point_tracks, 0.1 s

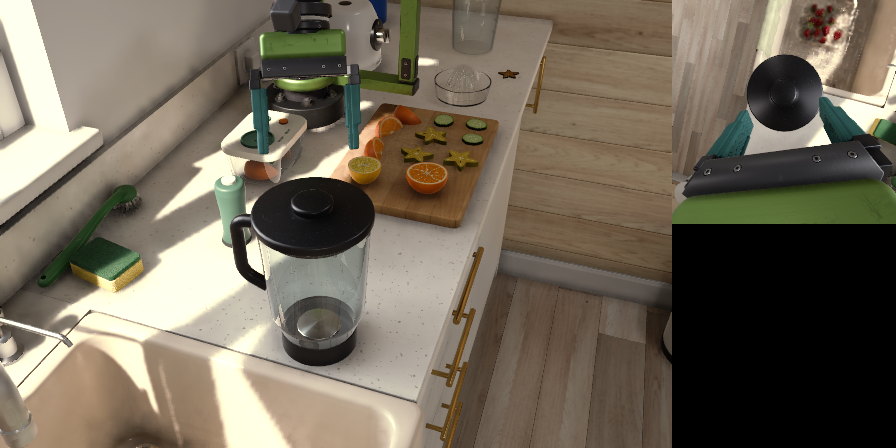R -32 -97 799, 5 99 16, -100 6 -4, 94. Camera 689, -2 -80 -60
0: (301.4, 34.1, 0.780)
1: (356.1, 137.6, 0.801)
2: (258.6, 142.8, 0.797)

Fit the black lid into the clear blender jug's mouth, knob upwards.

0: (300.2, 13.6, 0.789)
1: (354.0, 116.4, 0.812)
2: (257.9, 121.3, 0.808)
